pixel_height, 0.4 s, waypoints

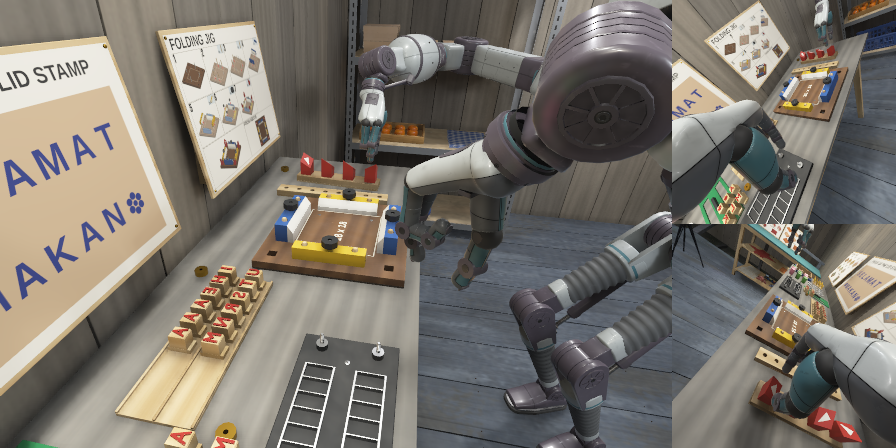R 109 371 1059, 0 100 -1, -27 -1 -96, 24, tips 21 27 153, 22 89 154, 8 55 93. L 127 266 379, 0 100 0, 62 0 -78, 26, tips 22 -26 153, 22 -90 155, 9 -54 93. Camera 479, 1 50 87, 100 -1 0

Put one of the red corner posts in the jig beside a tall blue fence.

R370167059500500501500t500500500i500500500m500500500 L438260213500500500501t500500500i500500500m500500500
